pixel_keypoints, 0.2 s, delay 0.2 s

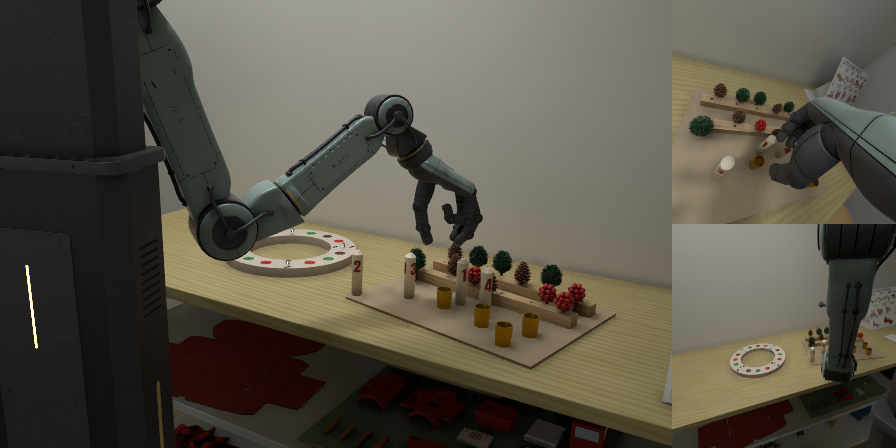R 202 21 1263, -2 96 27, 97 -4 22, 39, tips 20 27 148, 30 85 150, 8 86 150, -14 49 80. Base. Camera 506, 1 -96 -26

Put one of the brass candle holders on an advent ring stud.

R646453452627549455655548450t500500500i500499500m500500500r501500500 B500500500
